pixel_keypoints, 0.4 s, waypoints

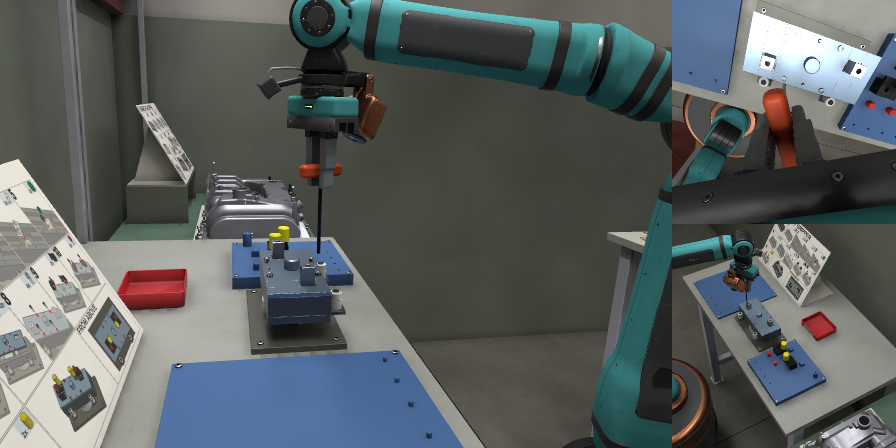R -24 -68 804, -3 97 23, -66 -19 72, 17. Camera 1241, 3 -97 -23

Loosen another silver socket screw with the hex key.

R485335507487456515479453499
